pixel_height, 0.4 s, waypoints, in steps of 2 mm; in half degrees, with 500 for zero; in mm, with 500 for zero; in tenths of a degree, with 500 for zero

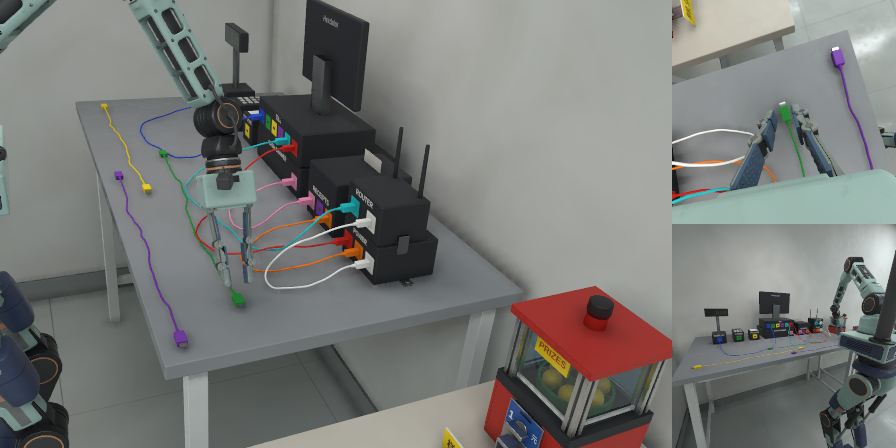R -128 639 1020, 19 90 -40, -91 1 -41, 28. Base. Camera 1547, 4 46 89, 100 -8 0

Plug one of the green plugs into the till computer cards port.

R235287437500494500500 B500500500
